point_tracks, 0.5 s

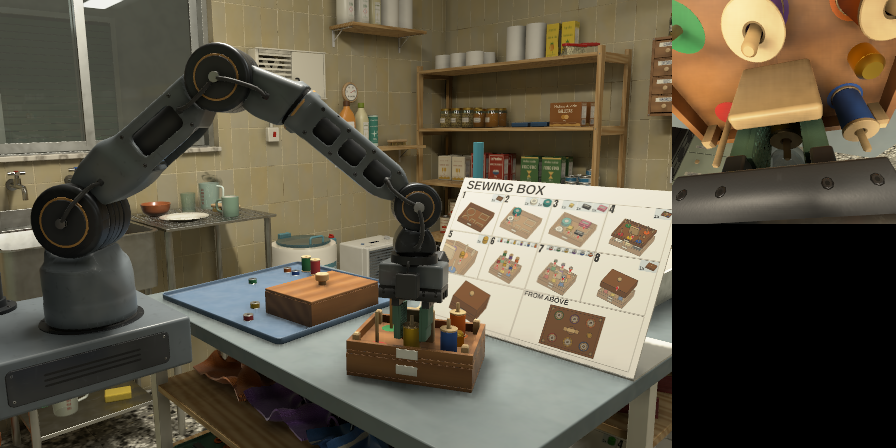R 116 160 884, -1 100 9, 93 4 -36, 27. Base. Camera 381, -2 -99 -17
0: (413.4, 250.2, 0.873)
1: (396.7, 327.0, 0.892)
2: (426.9, 330.3, 0.875)
base: (0.000, 0.000, 0.000)

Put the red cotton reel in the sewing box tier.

0: (413.4, 247.0, 0.872)
1: (395.0, 323.7, 0.892)
2: (428.8, 327.3, 0.873)
